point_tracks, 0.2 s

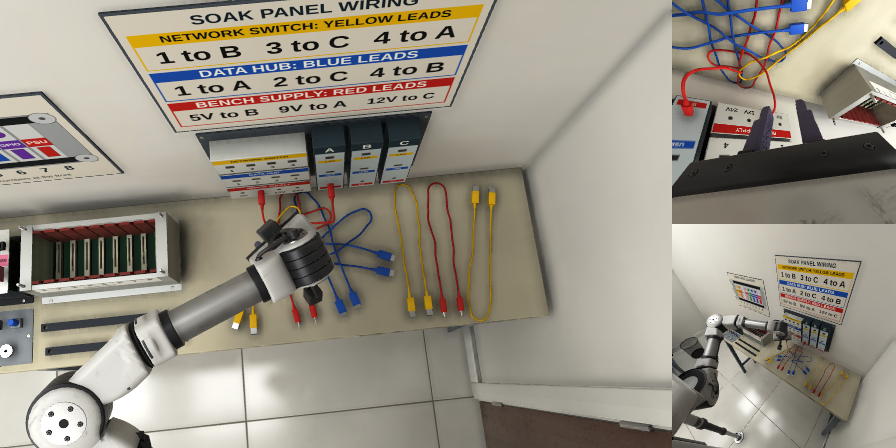R -116 26 1047, -33 -10 94, -72 68 -18, 32. Base. Camera 1189, 0 -25 -97
0: (286.1, 247.7, 0.934)
1: (279.7, 228.0, 1.051)
2: (257.9, 248.1, 1.042)
base: (0.000, 0.000, 0.000)

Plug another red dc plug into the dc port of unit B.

0: (301.2, 254.4, 0.939)
1: (280.4, 241.6, 1.052)
2: (269.0, 268.7, 1.040)
